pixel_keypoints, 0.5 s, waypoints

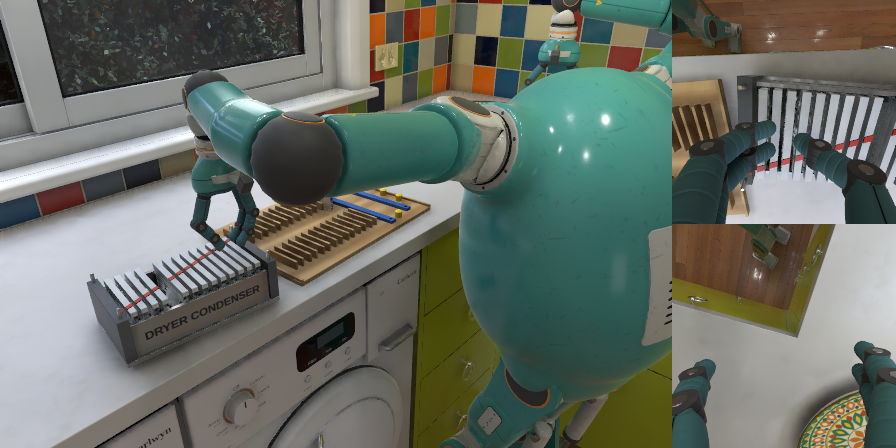R 527 -299 1289, 2 89 45, -90 -18 40, 126, tips 0 -75 146, 12 74 147, -12 74 147. L -177 23 871, 3 89 45, -76 31 -57, 16, tips 0 18 145, 12 -16 147, -12 -15 147. Base. Camera 525, -3 -89 -45

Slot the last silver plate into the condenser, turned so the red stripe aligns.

R721240500745320500682312500 L435362668432457658449447659t500501500i500499500m500499500
